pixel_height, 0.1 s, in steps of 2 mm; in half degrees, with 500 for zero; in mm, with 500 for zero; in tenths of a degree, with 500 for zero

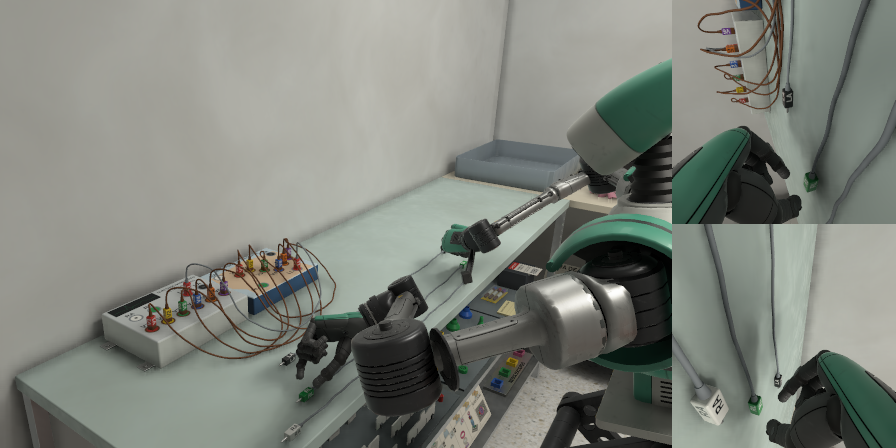R 354 577 1376, 48 57 67, -81 0 58, 11, tips 15 28 125, 15 66 126, 6 43 74, -10 41 66, -22 39 59. L -36 580 822, -47 57 -67, 82 1 -57, 11, tips 15 -29 125, 15 -65 125, 7 -44 74, -10 -40 66, -21 -39 59. Base. Camera 1419, 1 34 94, 100 -2 0

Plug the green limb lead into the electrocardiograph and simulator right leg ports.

R462256417500499500499t500500500i499501499m500500500r500501500l500500500 L309378415500501500501t500500500i500500500m500500500r500500500l500500500 B500500500
